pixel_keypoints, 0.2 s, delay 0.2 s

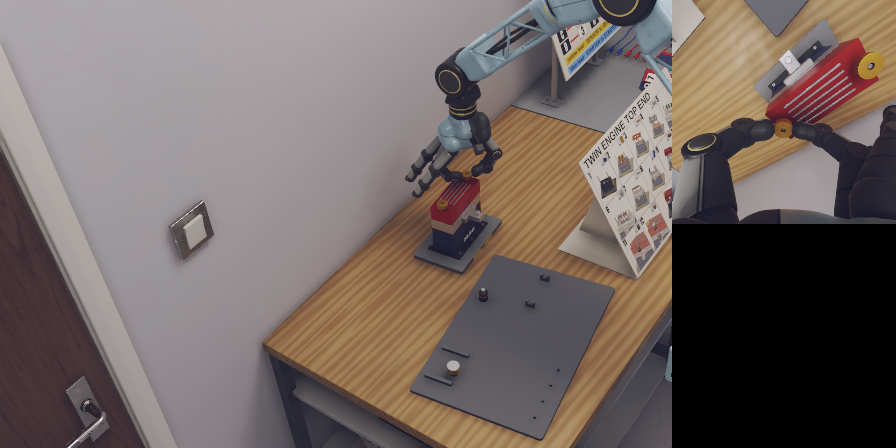R 300 -110 2022, 14 75 65, -97 24 -6, 21, tips 0 -24 158, 30 124 157, 0 20 160, -30 124 157. Camera 1424, -14 -75 -65

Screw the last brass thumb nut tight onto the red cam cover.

R626364500633428497623426503t500505497i500491508m500489495r500491508
